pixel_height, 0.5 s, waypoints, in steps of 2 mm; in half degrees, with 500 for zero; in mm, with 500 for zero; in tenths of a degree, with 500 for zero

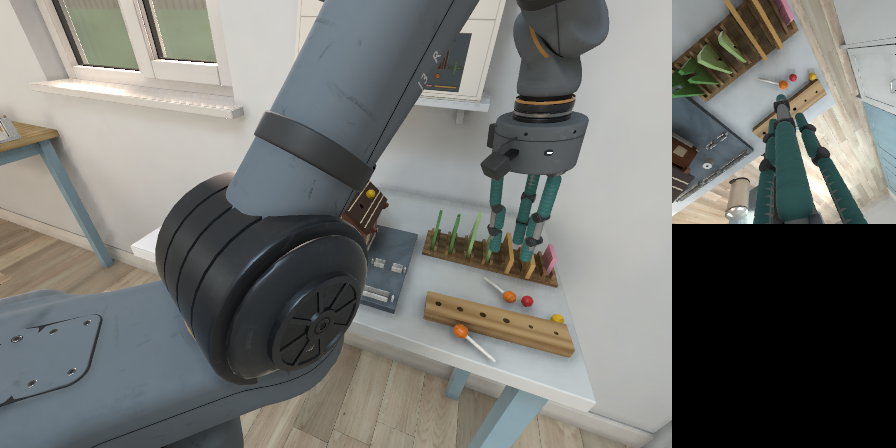R 291 298 388, 14 99 -6, 96 -15 -22, 37. Base. Camera 1248, 1 56 83, 100 -1 0

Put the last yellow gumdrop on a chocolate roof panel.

R569299437507498515500 B500500500
